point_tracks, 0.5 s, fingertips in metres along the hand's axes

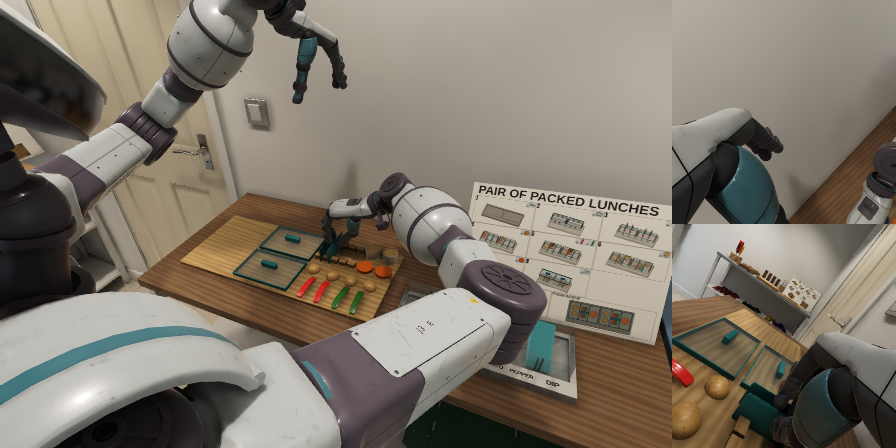R 1 44 1082, -22 72 66, -88 -44 18, 10, tips 22 43 153, 30 74 155, 6 73 154. L -37 -314 864, 5 82 57, -66 46 -59, 119, tips 22 14 152, 30 -130 154, 6 -130 154. Base. Camera 716, -6 -82 -57
0: (345.2, 207.4, 1.003)
1: (339.9, 240.4, 1.079)
2: (330.8, 235.8, 1.085)
3 thumb: (0.022, 0.043, 0.153)
4 index: (0.030, 0.074, 0.155)
5 middle: (0.006, 0.073, 0.154)
10: (314.7, 29.6, 0.796)
11: (297.5, 94.9, 0.822)
12: (338.9, 80.5, 0.905)
13 thumb: (0.022, 0.014, 0.152)
14 index: (0.030, -0.130, 0.154)
15 middle: (0.006, -0.130, 0.154)
base: (0.000, 0.000, 0.000)

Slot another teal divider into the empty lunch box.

0: (345.1, 210.0, 1.007)
1: (339.5, 242.5, 1.084)
2: (331.2, 238.2, 1.089)
3 thumb: (0.022, 0.045, 0.153)
4 index: (0.030, 0.069, 0.154)
5 middle: (0.006, 0.070, 0.154)
10: (314.6, 29.4, 0.795)
11: (297.4, 94.8, 0.822)
12: (338.8, 80.4, 0.905)
